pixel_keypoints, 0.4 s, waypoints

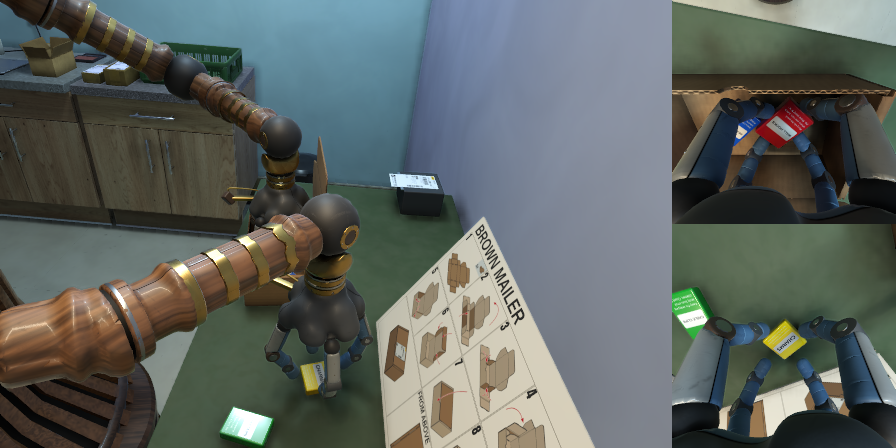R -29 235 750, -7 83 55, 96 -9 26, 65, tips 0 -42 179, 42 0 179, 0 43 178, -43 0 178. L -127 65 1032, -7 83 55, -77 -39 50, 69, tips 0 44 179, 32 0 178, 1 -45 178, -33 0 178. Base. Camera 1453, 6 -83 -55

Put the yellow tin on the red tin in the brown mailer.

R485647519455728517506713518t500499500i501500500m500500500r500500500 L444474500433530497456551503t500490496i487500495m500514495r513500494 B500501500
